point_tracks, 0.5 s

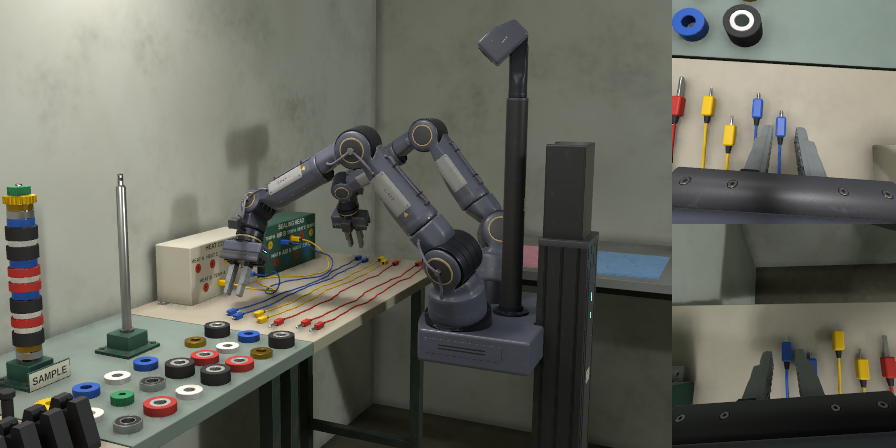R 63 60 2549, 19 78 60, 93 6 -37, 24. L -247 161 1943, -24 93 -29, -88 -8 47, 24. Base. Camera 526, 0 -99 -16
0: (348.2, 212.0, 2.478)
1: (348.5, 241.4, 2.558)
2: (361.4, 242.4, 2.541)
10: (246.4, 243.4, 1.978)
11: (225.6, 288.6, 1.953)
12: (240.5, 290.7, 1.932)
base: (0.000, 0.000, 0.000)

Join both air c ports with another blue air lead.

0: (349.4, 216.0, 2.489)
1: (351.1, 245.1, 2.569)
2: (363.6, 246.2, 2.549)
10: (243.5, 248.8, 1.971)
11: (223.9, 294.6, 1.943)
12: (239.6, 296.4, 1.925)
